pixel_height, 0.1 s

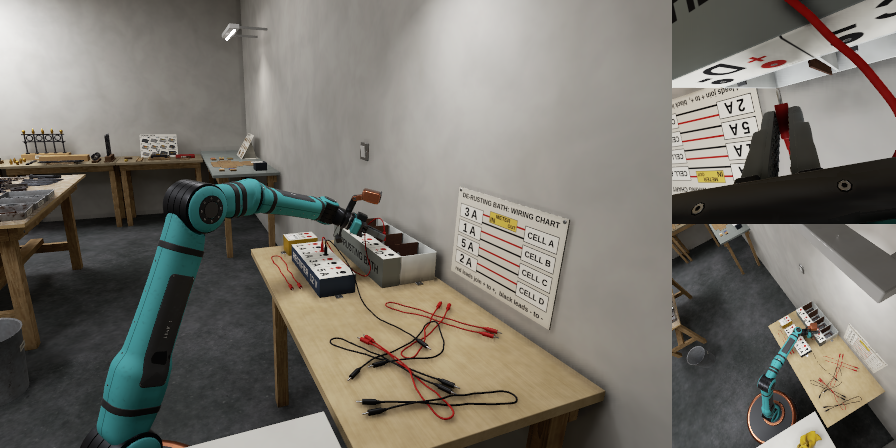R 171 457 1402, 91 41 1, -1 0 100, 10. Camera 619, 0 28 96, 100 -1 0

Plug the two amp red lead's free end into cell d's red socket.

R380237154500500498490
